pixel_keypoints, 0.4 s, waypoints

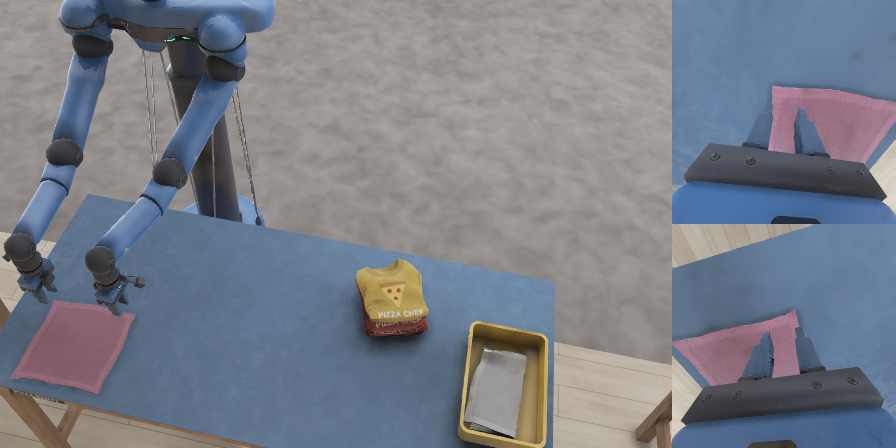R -847 205 1916, -1 64 77, 27 -74 62, 32. L -626 239 1894, -2 64 77, -25 74 -62, 32. Base. Camera 1691, 1 -64 -77

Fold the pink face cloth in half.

R205584523 L280603523 B500500500
